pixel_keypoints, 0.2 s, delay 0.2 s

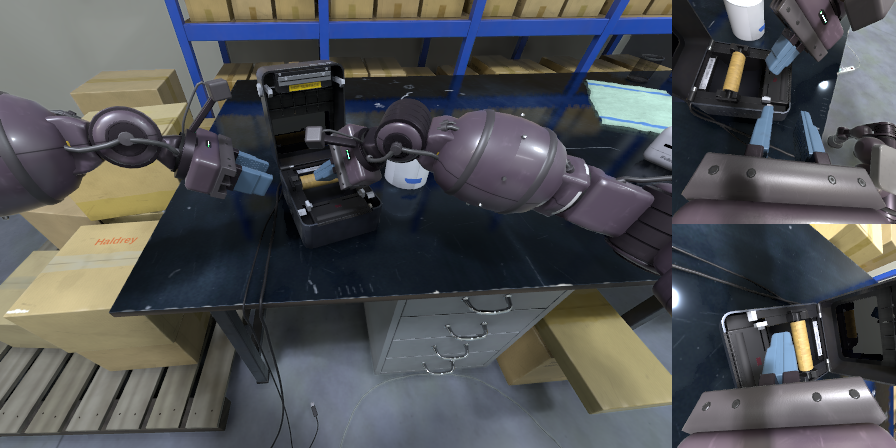R -19 -94 519, -67 23 71, -24 -97 8, 0. L -125 -77 450, 79 19 59, 33 68 -65, 28. Camera 453, 0 -70 -71

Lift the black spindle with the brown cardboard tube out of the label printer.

R536381564493444546486402555 L341391500
